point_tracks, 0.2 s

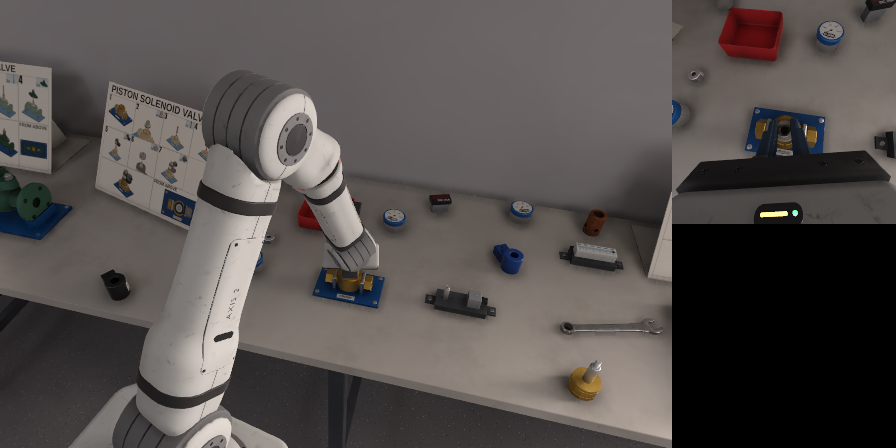R 30 85 1056, 2 21 98, 100 1 -2, 17. Base. Camera 849, 1 -75 -67
0: (349.4, 253.7, 0.939)
1: (340.2, 261.8, 1.057)
2: (357.3, 262.0, 1.056)
base: (0.000, 0.000, 0.000)

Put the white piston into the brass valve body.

0: (348.9, 255.1, 0.943)
1: (343.7, 263.1, 1.061)
2: (352.8, 263.2, 1.060)
